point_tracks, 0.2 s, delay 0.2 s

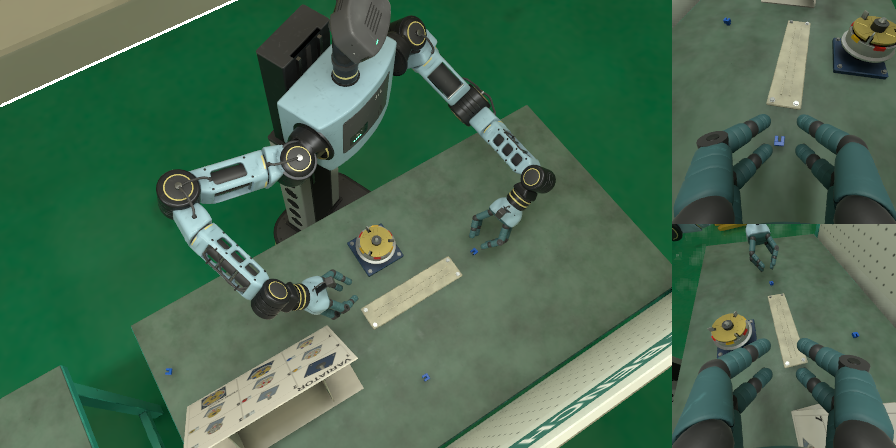R 23 168 1294, 74 3 68, 31 87 -38, 26, tips 19 -21 131, 19 21 131, -19 21 131, -19 -21 131. L 401 40 1478, -53 70 47, -65 -70 30, 26, tips 18 21 131, 19 -21 131, -19 -21 131, -19 21 131. Base. Camera 1463, -2 -39 -92
0: (306.0, 295.3, 1.213)
1: (341.3, 283.6, 1.303)
2: (347.4, 301.2, 1.285)
3: (0.019, -0.021, 0.131)
4: (0.019, 0.021, 0.131)
5: (-0.019, 0.021, 0.131)
6: (-0.019, -0.021, 0.131)
10: (510.1, 206.3, 1.421)
11: (474.1, 231.5, 1.485)
12: (486.2, 243.3, 1.471)
13: (0.018, 0.021, 0.131)
14: (0.019, -0.021, 0.131)
15: (-0.019, -0.021, 0.131)
16: (-0.019, 0.021, 0.131)
base: (0.000, 0.000, 0.000)

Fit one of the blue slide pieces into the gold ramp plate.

0: (305.9, 295.0, 1.213)
1: (341.3, 283.3, 1.303)
2: (347.4, 300.8, 1.285)
3: (0.019, -0.020, 0.130)
5: (-0.019, 0.021, 0.130)
10: (507.7, 215.7, 1.430)
11: (471.7, 239.1, 1.497)
12: (483.1, 251.3, 1.482)
14: (0.019, -0.022, 0.131)
